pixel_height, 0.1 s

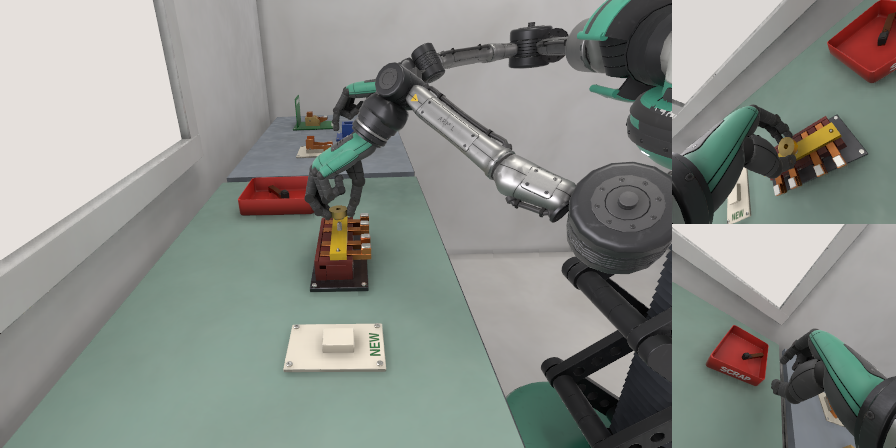R 13 216 957, -42 91 6, -89 -42 15, 16, tips 15 25 124, 15 68 126, 7 43 74, -10 40 66, -21 39 60. L -10 283 655, 2 100 1, 100 -2 -2, 23, tips 14 -27 124, 25 -65 126, 6 -65 125, -10 -42 56, -22 -42 51. Base. Camera 378, -2 43 90, 100 5 0

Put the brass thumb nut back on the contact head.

R345128162500500500501t500500500i500500500m500500500r500500499l500500500 L338211091502500502485t502485496i498510497m500505498r500500500l501500500 B500500500
